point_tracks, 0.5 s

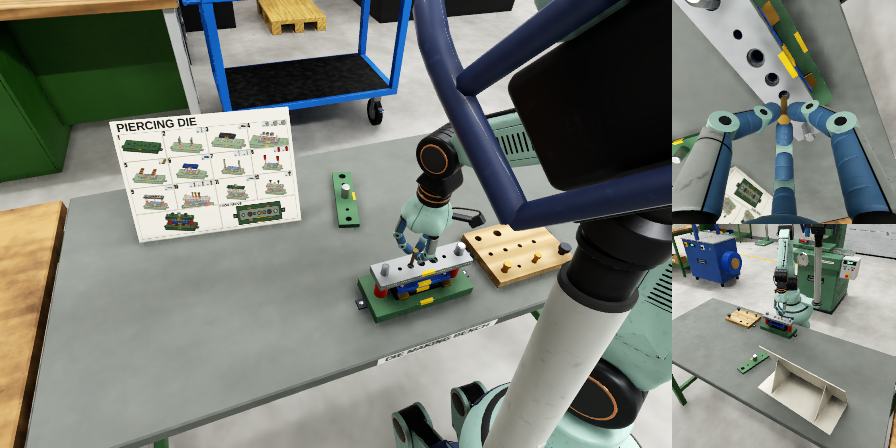R 166 53 782, -4 68 73, -71 50 -50, 8, tips 0 -12 146, 10 6 146, -11 7 146. Base. Camera 759, 3 -69 -73
0: (428.0, 207.7, 0.695)
1: (419.4, 245.2, 0.790)
2: (411.2, 252.5, 0.775)
3: (0.000, -0.012, 0.146)
4: (0.010, 0.006, 0.146)
5: (-0.011, 0.007, 0.146)
base: (0.000, 0.000, 0.000)

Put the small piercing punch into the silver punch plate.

0: (425.3, 214.7, 0.708)
1: (415.9, 251.8, 0.801)
2: (410.2, 256.9, 0.791)
3: (0.000, -0.005, 0.143)
4: (0.003, 0.002, 0.142)
5: (-0.003, 0.003, 0.141)
